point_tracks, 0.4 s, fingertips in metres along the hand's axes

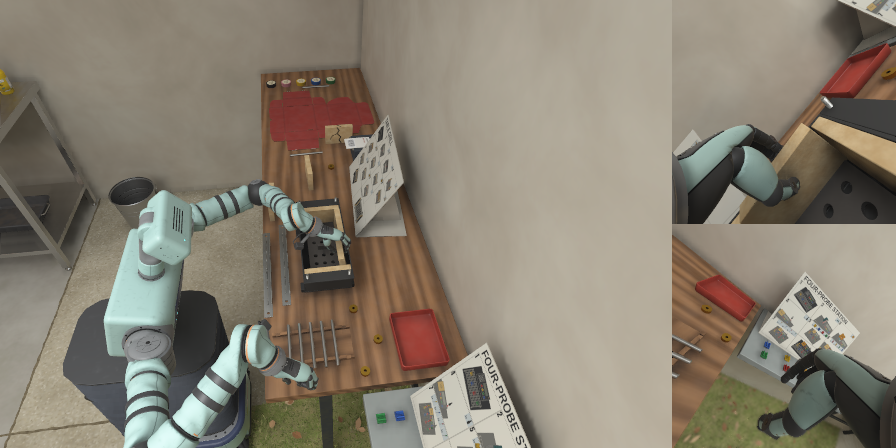R -84 378 995, 0 70 72, 98 16 -15, 31, tips 13 9 104, 13 69 105, 5 37 62. L 11 87 1384, 26 67 70, -97 19 18, 19, tips 11 -26 103, 17 -59 106, 4 -57 105. Base. Camera 2026, 0 -70 -72
0: (296.5, 359.2, 0.909)
1: (289.3, 380.5, 0.999)
2: (310.0, 385.1, 0.991)
3 thumb: (0.013, 0.009, 0.104)
4 index: (0.013, 0.069, 0.105)
5 middle: (0.005, 0.037, 0.062)
10: (328.7, 225.2, 1.300)
11: (332.6, 250.5, 1.387)
12: (344.2, 248.4, 1.380)
13 thumb: (0.011, -0.026, 0.103)
14 index: (0.017, -0.059, 0.106)
15 middle: (0.004, -0.057, 0.105)
base: (0.000, 0.000, 0.000)

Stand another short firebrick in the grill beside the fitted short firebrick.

0: (295.8, 359.2, 0.908)
1: (288.8, 380.5, 0.998)
2: (309.5, 385.2, 0.990)
3 thumb: (0.013, 0.010, 0.104)
10: (329.7, 225.2, 1.299)
11: (335.7, 250.2, 1.387)
12: (349.4, 245.5, 1.379)
13 thumb: (0.013, -0.019, 0.105)
14 index: (0.018, -0.060, 0.106)
15 middle: (0.004, -0.060, 0.106)
